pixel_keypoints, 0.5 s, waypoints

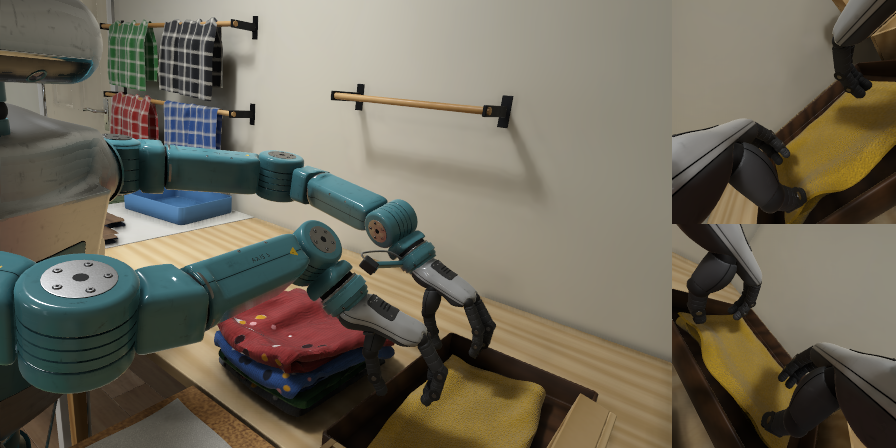R 91 220 620, 13 97 20, 93 -4 -38, 47, tips 15 16 124, 21 78 125, 4 78 125. L 191 193 742, 11 98 16, -82 0 57, 47, tips 15 -16 124, 21 -78 126, 4 -78 126. Base. Camera 462, 8 -96 -28

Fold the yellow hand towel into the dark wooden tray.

R555576490539700492591706489t500499500i500501500m500501500 L612536489595640494638649490t500502500i500498500m500498500 B500500499
